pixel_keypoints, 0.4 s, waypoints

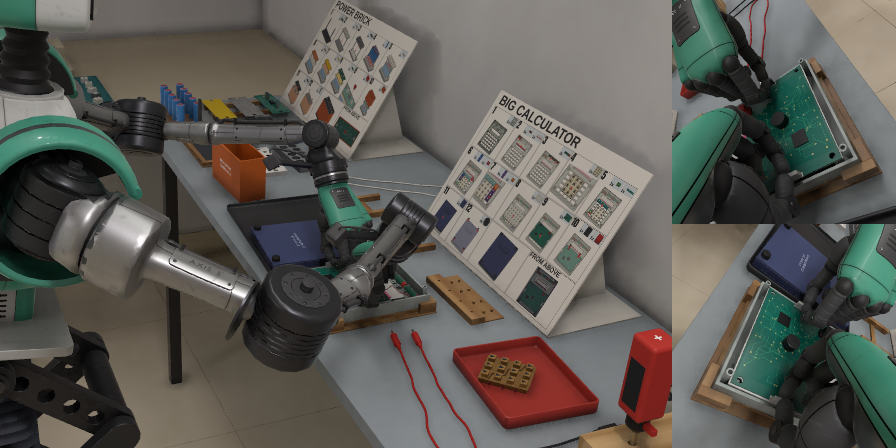R 45 127 1524, -7 91 41, -29 -42 86, 0, tips 17 38 106, 19 53 108, 7 44 63, -10 42 56, -22 42 51. L -3 71 1627, -9 89 44, -50 -42 76, 0, tips 18 -39 106, 19 -54 108, 7 -45 63, -10 -42 56, -22 -42 51. Base. Camera 1618, 5 -90 -44

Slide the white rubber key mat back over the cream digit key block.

R533521501529627501525618501t502511493i503489493m500500500r500499501l500500500 L502469501494560501500568501t501495497i501505496m500500500r500499499l500500500 B500500500
